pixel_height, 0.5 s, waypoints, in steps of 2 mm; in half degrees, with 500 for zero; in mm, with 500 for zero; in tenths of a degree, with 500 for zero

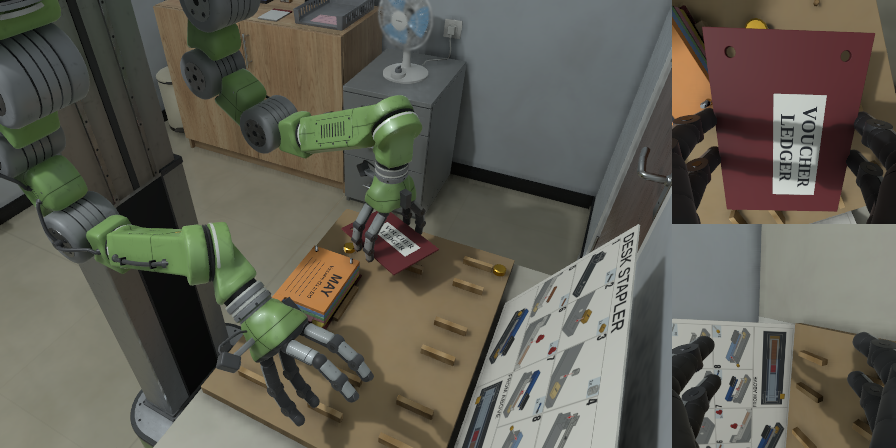R -25 600 357, 64 57 -52, -56 81 20, 114, tips 18 -65 147, 18 65 147, -18 65 147, -18 -65 146. L 88 655 732, 1 100 0, 81 -1 58, 109, tips 18 63 148, 18 -61 147, -18 -61 148, -18 63 147. Base. Camera 1619, -2 64 76, 100 3 0

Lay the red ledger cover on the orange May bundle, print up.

R327395510t500499500i500499500m500500500r500500500 L336256482501592501485t500486502i500523502m500523502r500476503 B500500500
